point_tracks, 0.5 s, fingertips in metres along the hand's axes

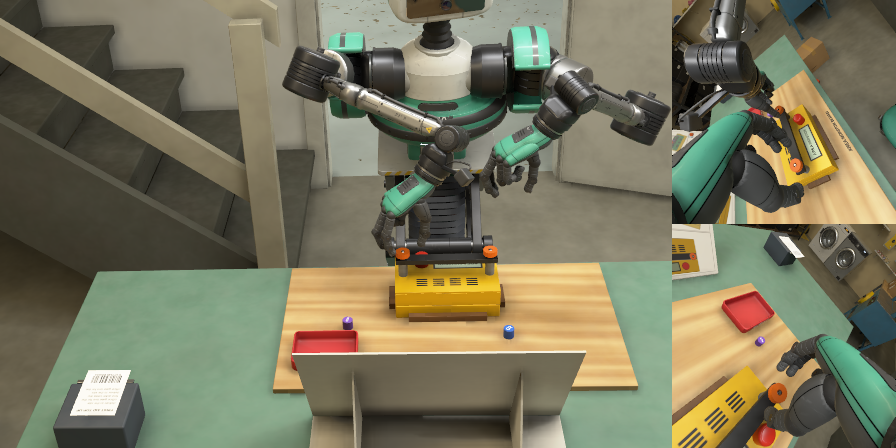R 133 38 1825, 7 85 52, -96 21 -21, 47, tips 15 16 124, 23 77 126, 6 79 125, -10 40 67, -21 39 60. L 331 -69 1803, 6 84 54, 100 -6 -2, 47, tips 15 -16 124, 24 -77 126, 6 -79 125, -10 -40 66, -22 -39 60. Base. Camera 1151, -6 -85 -53
0: (402.1, 188.2, 1.763)
1: (420.9, 239.2, 1.832)
2: (387.9, 246.7, 1.818)
3 thumb: (0.015, 0.016, 0.124)
4 index: (0.023, 0.077, 0.126)
5 middle: (0.006, 0.079, 0.125)
6 ring: (-0.010, 0.040, 0.067)
7 little: (-0.021, 0.039, 0.060)
10: (512.9, 129.3, 1.738)
11: (528.3, 185.1, 1.802)
12: (492.7, 187.3, 1.803)
13 thumb: (0.015, -0.016, 0.124)
14 index: (0.024, -0.077, 0.126)
15 middle: (0.006, -0.079, 0.125)
16 ring: (-0.010, -0.040, 0.066)
17 little: (-0.022, -0.039, 0.060)
base: (0.000, 0.000, 0.000)

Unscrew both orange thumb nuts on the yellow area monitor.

0: (401.9, 188.4, 1.763)
1: (419.8, 239.5, 1.831)
2: (388.7, 246.6, 1.818)
3 thumb: (0.015, 0.017, 0.124)
4 index: (0.023, 0.076, 0.125)
5 middle: (0.006, 0.076, 0.125)
6 ring: (-0.010, 0.040, 0.066)
10: (491.8, 177.3, 1.750)
11: (503.4, 238.2, 1.795)
12: (476.4, 226.5, 1.834)
13 thumb: (0.015, -0.017, 0.124)
14 index: (0.023, -0.076, 0.125)
15 middle: (0.006, -0.077, 0.125)
16 ring: (-0.010, -0.041, 0.066)
17 little: (-0.021, -0.039, 0.060)
